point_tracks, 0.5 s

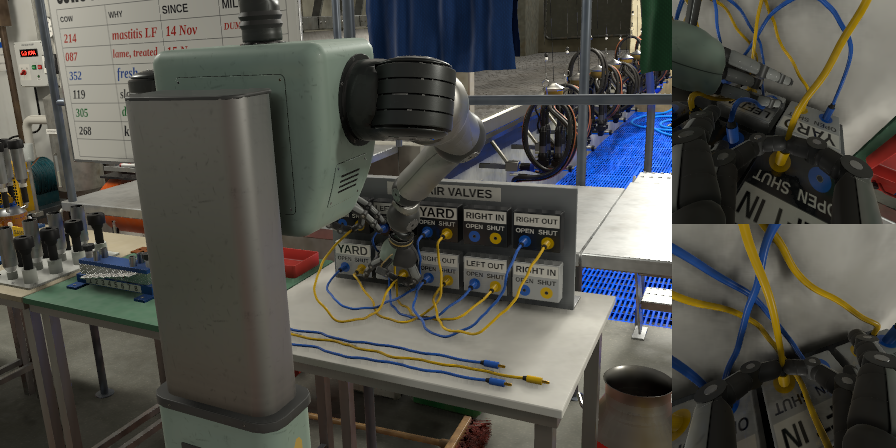R 156 145 1778, 0 70 71, -85 -38 37, 0, tips 0 -11 129, 23 78 145, 0 6 131, -23 78 145. L 47 18 1798, 45 82 36, -84 26 47, 0, tips 0 11 129, 23 -78 145, 0 -5 131, -23 -74 147. Base. Camera 668, -6 -96 -27
0: (399.0, 248.0, 1.693)
1: (399.3, 281.2, 1.774)
2: (392.4, 278.0, 1.782)
3: (0.000, -0.011, 0.129)
4: (0.023, 0.078, 0.145)
5: (0.000, 0.006, 0.131)
6: (-0.023, 0.078, 0.145)
10: (332.1, 191.3, 1.756)
11: (349.7, 231.0, 1.803)
12: (356.3, 229.1, 1.794)
13: (0.000, 0.011, 0.129)
14: (0.023, -0.078, 0.145)
15: (0.000, -0.005, 0.131)
16: (-0.023, -0.074, 0.147)
base: (0.000, 0.000, 0.000)

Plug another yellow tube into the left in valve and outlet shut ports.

0: (405.4, 241.6, 1.706)
1: (405.6, 274.7, 1.789)
2: (398.8, 271.4, 1.796)
3: (0.000, 0.011, 0.111)
5: (0.000, -0.028, 0.098)
10: (339.0, 188.7, 1.771)
11: (355.7, 227.8, 1.821)
12: (362.6, 225.7, 1.813)
13: (0.000, -0.012, 0.110)
14: (0.023, -0.077, 0.145)
15: (0.000, 0.029, 0.095)
16: (-0.023, -0.077, 0.146)
